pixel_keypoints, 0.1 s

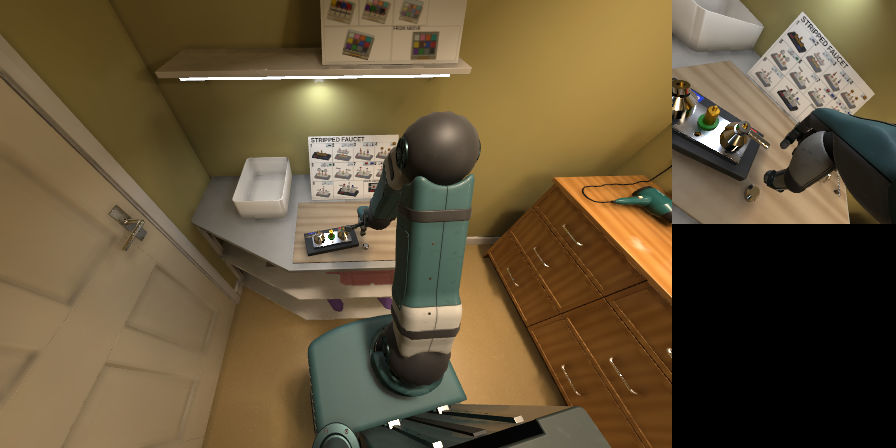R 100 14 879, -1 60 80, -6 -80 60, 25, tips 15 20 124, 15 75 125, 6 43 74. Base. Head -12 52. Camera 821, 0 -62 -78

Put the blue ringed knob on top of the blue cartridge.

R544480499539515503539504495t500503499i500494500m500500499
